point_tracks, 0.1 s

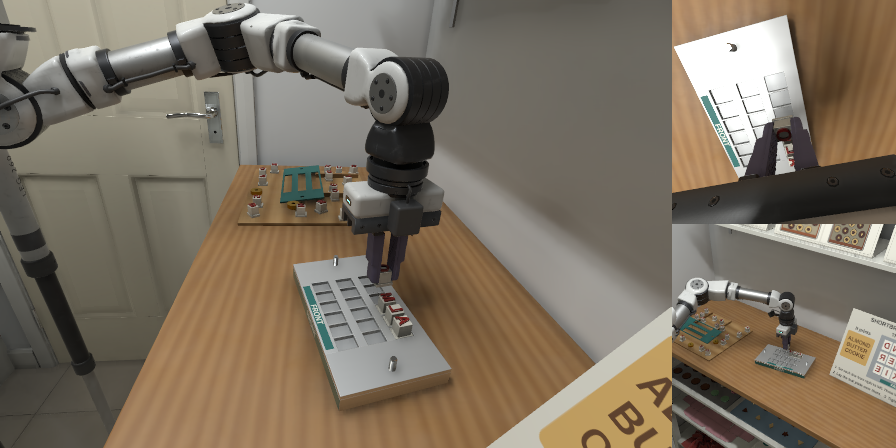R 63 62 457, -5 89 46, 95 -10 28, 17. Base. Camera 329, 5 -89 -45
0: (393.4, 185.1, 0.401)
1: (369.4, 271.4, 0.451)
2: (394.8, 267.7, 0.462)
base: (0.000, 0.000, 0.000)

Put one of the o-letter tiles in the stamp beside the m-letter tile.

0: (391.9, 196.2, 0.408)
1: (374.3, 279.2, 0.460)
2: (387.8, 277.0, 0.466)
